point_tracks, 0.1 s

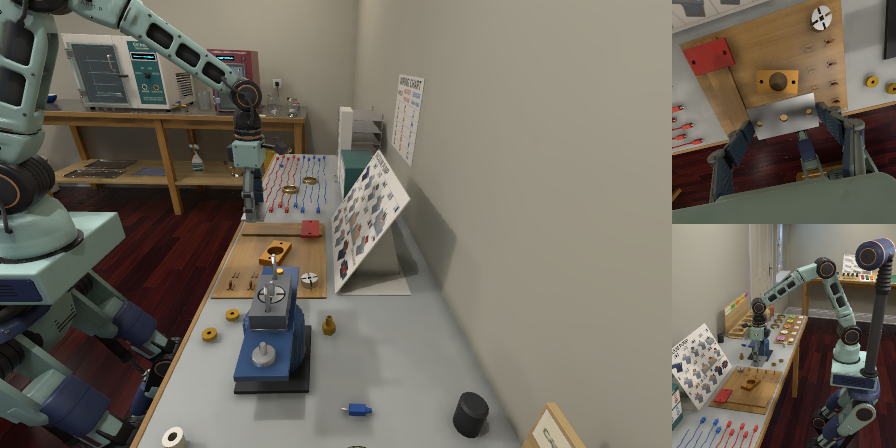R -216 -45 825, -4 88 47, 5 48 -88, 105. Base. Camera 514, 3 -88 -47
0: (250.2, 162.7, 0.768)
1: (258.2, 196.9, 0.880)
2: (249.7, 217.1, 0.770)
base: (0.000, 0.000, 0.000)

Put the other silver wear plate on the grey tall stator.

0: (250.9, 158.9, 0.711)
1: (259.2, 196.8, 0.820)
2: (250.5, 217.0, 0.715)
